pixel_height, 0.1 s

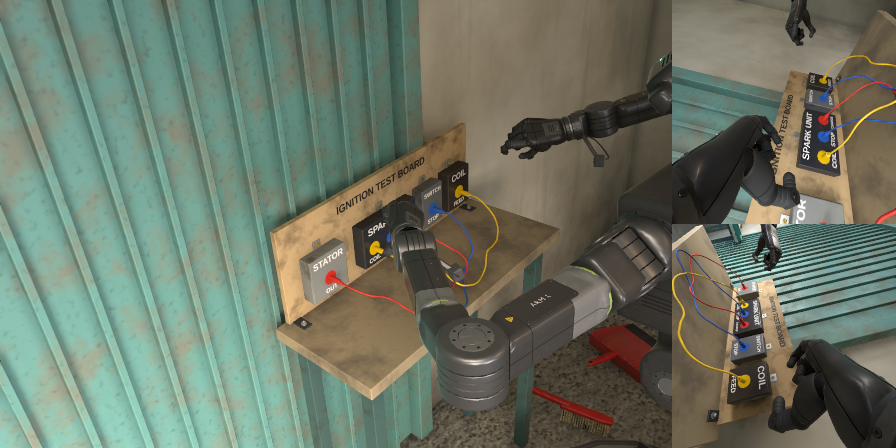R 360 730 1464, -63 64 44, -77 -46 -44, 30, tips 16 16 107, 16 78 108, 7 44 74, -10 40 66, -21 39 59. L 45 730 1150, -44 65 62, -44 45 -78, 30, tips 16 -16 107, 16 -78 108, 7 -44 74, -10 -40 66, -21 -40 59. Base. Camera 925, -5 52 86, 99 10 0

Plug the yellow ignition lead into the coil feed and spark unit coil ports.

R511153200501504502501t500500500i500500500m500500500r500500500l500500500 L392232199503497501501t500500500i500500500m500500500r500500500l500500500 B500500500
